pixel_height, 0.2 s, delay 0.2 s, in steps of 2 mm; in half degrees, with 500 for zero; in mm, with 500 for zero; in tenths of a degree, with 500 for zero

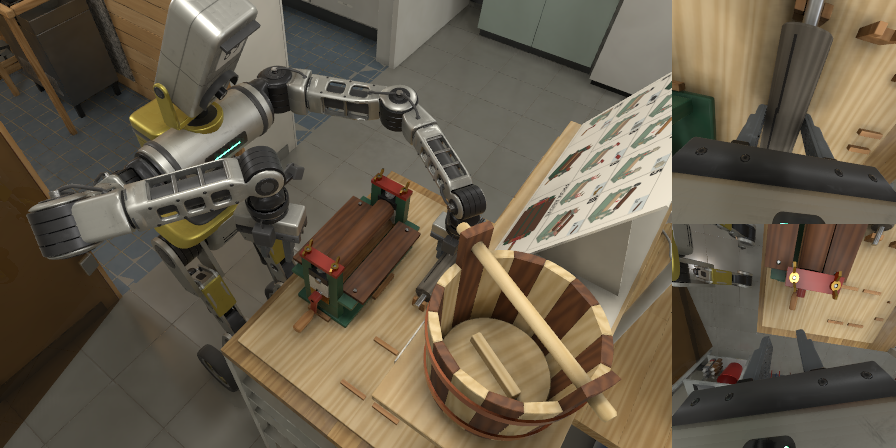R -121 752 528, 0 100 0, 97 0 -25, 34. L 254 998 674, 0 100 1, 79 0 -61, 47. Base. Camera 1932, -2 79 62, 100 2 0

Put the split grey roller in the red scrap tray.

L452253478500500500490 B500500500
